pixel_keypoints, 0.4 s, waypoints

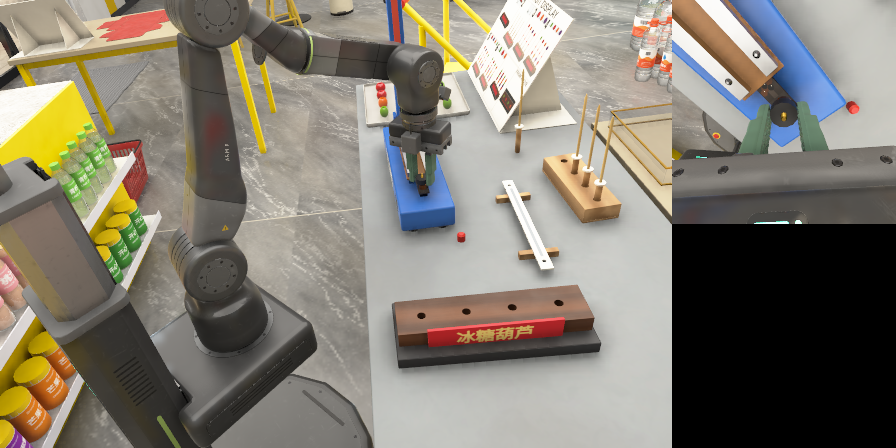R 174 -96 1026, 15 79 60, 81 25 -53, 26. Base. Camera 664, -15 -79 -60

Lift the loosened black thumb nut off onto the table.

R582348502579429489589425514 B500500500
